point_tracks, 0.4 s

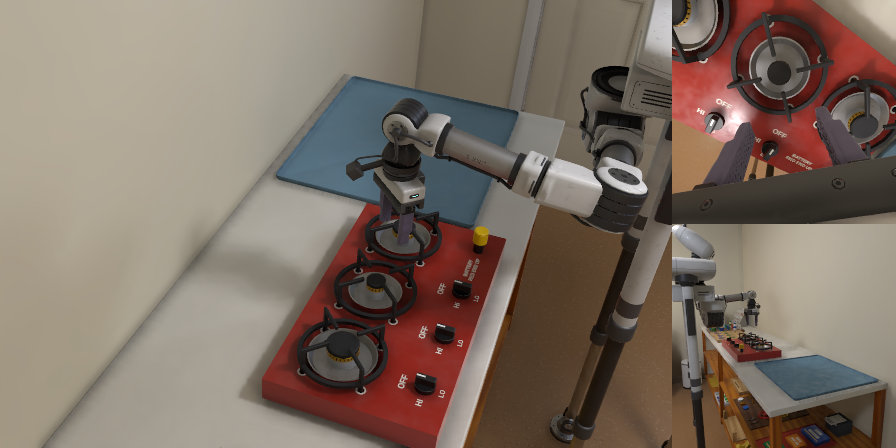R 108 4 1517, -4 79 61, -40 -57 71, 63. Base. Camera 1164, 4 -78 -62
0: (399.0, 171.6, 1.444)
1: (403.5, 238.0, 1.488)
2: (383.3, 212.4, 1.547)
base: (0.000, 0.000, 0.000)

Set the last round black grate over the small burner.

0: (404.5, 165.6, 1.441)
1: (411.6, 235.0, 1.479)
2: (386.8, 204.3, 1.551)
